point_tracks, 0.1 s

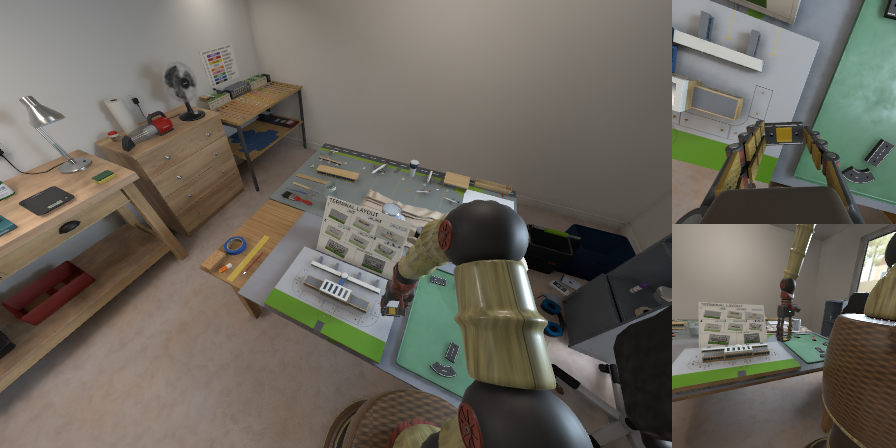R 225 339 946, 1 68 73, 100 6 -7, 59. Base. Camera 1048, 0 -68 -73
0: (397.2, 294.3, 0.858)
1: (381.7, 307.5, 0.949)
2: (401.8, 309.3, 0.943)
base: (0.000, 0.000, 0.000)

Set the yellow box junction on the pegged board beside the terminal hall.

0: (381.4, 291.5, 0.866)
1: (368.4, 304.0, 0.959)
2: (386.1, 307.1, 0.950)
